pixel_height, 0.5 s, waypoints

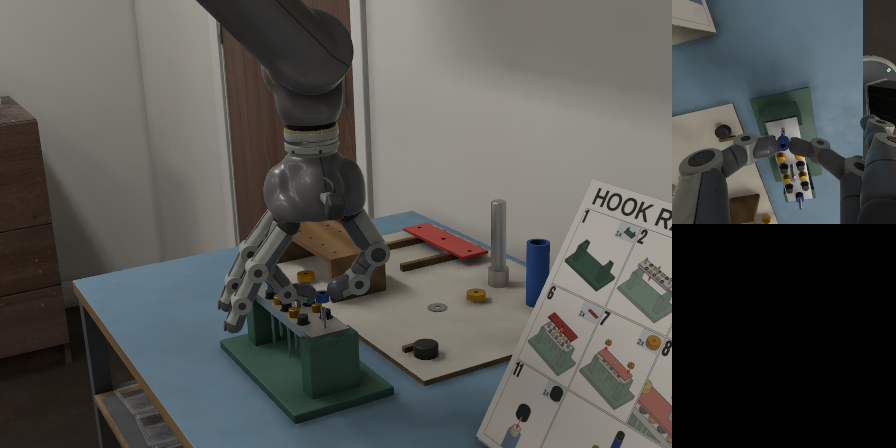R -37 417 1019, 0 100 1, -98 1 -21, 12, tips 0 -20 157, 30 105 171, 0 15 160, -30 106 170. Base. Camera 540, -2 31 95, 100 5 0

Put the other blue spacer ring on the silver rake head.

R321303116500500500488t500502499i500501500m500497499r500500500 B500500499
